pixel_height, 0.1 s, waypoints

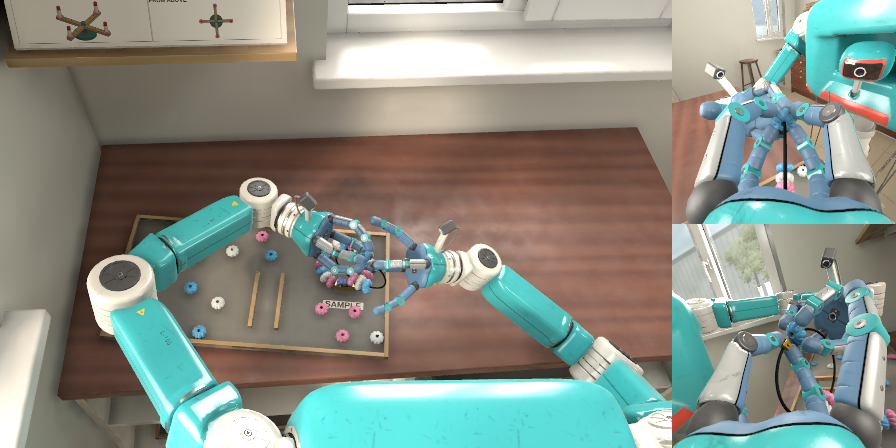R 105 880 530, -91 -35 -21, -41 83 38, 6, tips 0 -9 123, 75 0 122, 0 10 123, -75 0 122. L 81 873 543, 86 0 -51, -38 -66 -64, 22, tips 0 18 123, 18 0 122, 0 -17 123, -17 0 123. Base. Camera 1080, 3 82 57, 100 -4 0

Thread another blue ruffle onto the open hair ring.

R376264199500500500494t500506497i499500500m500491495r500500500 L356253205496501494485t500495498i494501498m500507497r506501497 B500500500
